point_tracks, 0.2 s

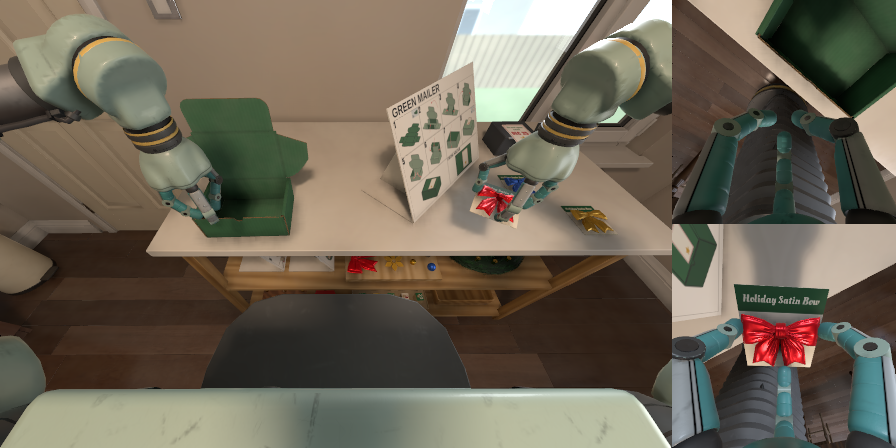R 343 -43 462, 1 62 79, 52 67 -53, 79, tips 0 -57 146, 42 26 147, -31 18 146. L -250 -24 437, 0 62 78, 34 -74 58, 21, tips 0 19 147, 16 -9 146, -16 -9 146. Base. Head 0 52. Camera 489, 0 -62 -79
0: (543.5, 151.9, 0.367)
1: (480.6, 188.2, 0.488)
2: (524.3, 218.0, 0.436)
3: (0.000, -0.057, 0.146)
4: (0.042, 0.026, 0.147)
5: (-0.031, 0.018, 0.146)
10: (171.7, 158.4, 0.343)
11: (213.7, 203.2, 0.449)
12: (199.4, 218.1, 0.425)
13: (0.000, 0.019, 0.147)
14: (0.016, -0.009, 0.146)
15: (-0.016, -0.009, 0.146)
base: (0.000, 0.000, 0.000)
head: (-0.001, 0.901)

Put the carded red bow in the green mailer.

0: (506.8, 156.1, 0.351)
1: (455.8, 193.9, 0.469)
2: (486.4, 222.9, 0.421)
3: (0.000, -0.046, 0.146)
4: (0.032, 0.011, 0.145)
5: (-0.030, 0.018, 0.146)
10: (171.6, 158.4, 0.343)
11: (213.6, 203.2, 0.449)
12: (199.4, 218.1, 0.425)
14: (0.017, -0.009, 0.146)
15: (-0.017, -0.009, 0.146)
head: (0.000, 0.900)
